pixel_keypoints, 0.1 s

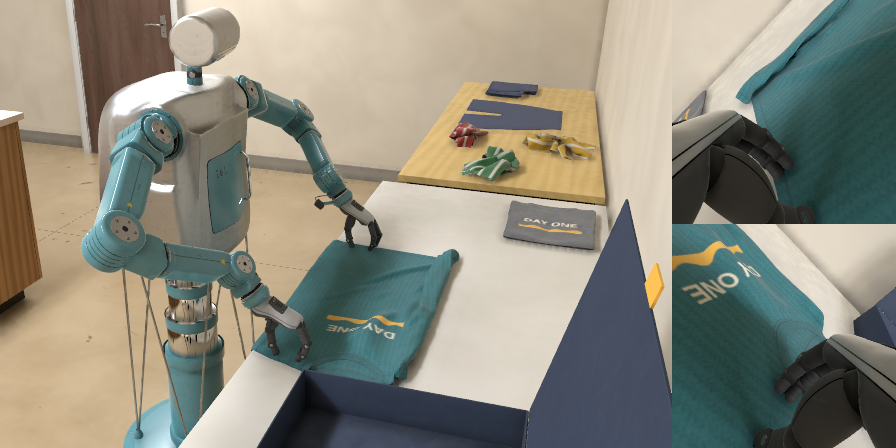R -107 282 1587, 2 93 38, 96 9 -27, 40, tips 15 20 124, 21 75 125, 4 75 126. L 75 62 2120, 2 93 38, -96 -9 27, 41, tips 15 -19 124, 21 -74 125, 4 -75 125. Base. Camera 890, 1 -92 -39

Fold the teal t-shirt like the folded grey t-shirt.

R449619501438687501464693501t500500500i500500500m500500500 L524474501513529501535533500t501500500m500500500
